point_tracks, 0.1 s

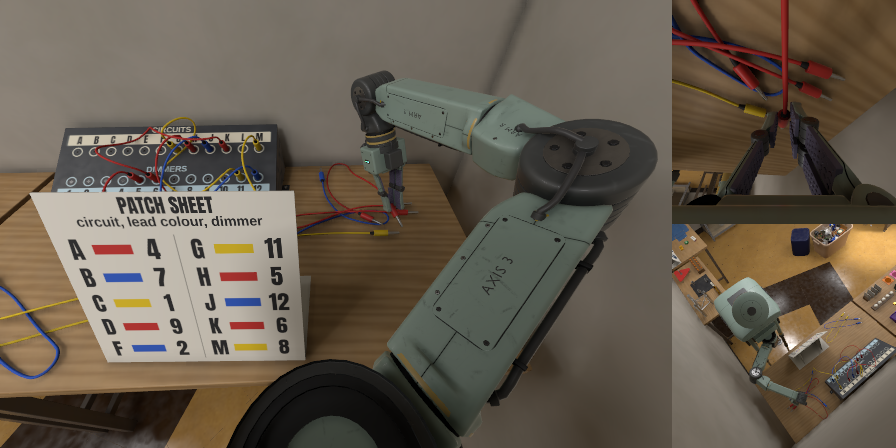R 135 -53 628, 25 83 50, 88 -41 24, 15. Base. Head -2 47. Camera 1312, 0 -68 -73
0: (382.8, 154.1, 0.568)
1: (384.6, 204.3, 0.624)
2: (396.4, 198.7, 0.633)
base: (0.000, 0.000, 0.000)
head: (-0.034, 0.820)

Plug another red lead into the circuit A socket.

0: (394.1, 136.4, 0.533)
1: (387.4, 188.9, 0.601)
2: (394.3, 186.4, 0.607)
